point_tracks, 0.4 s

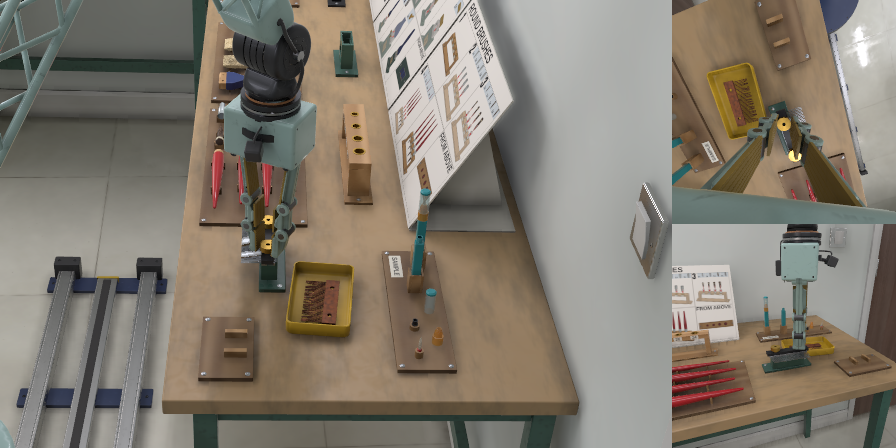R -109 21 1798, -5 82 57, -91 -27 31, 25. Base. Camera 1136, 5 -82 -57
0: (268.3, 173.0, 1.730)
1: (279.7, 240.2, 1.791)
2: (254.6, 232.5, 1.805)
base: (0.000, 0.000, 0.000)

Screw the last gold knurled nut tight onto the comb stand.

0: (268.8, 172.8, 1.730)
1: (272.3, 241.9, 1.786)
2: (262.8, 230.3, 1.811)
